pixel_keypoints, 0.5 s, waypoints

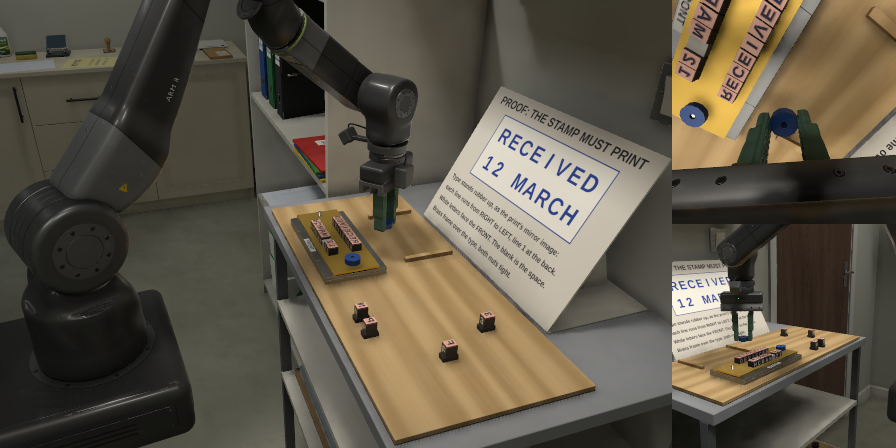R 89 -6 1058, 1 89 46, 56 -38 74, 27. Base. Camera 554, 0 -89 -46

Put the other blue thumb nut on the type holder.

R504384557507478558501466552 B500500500
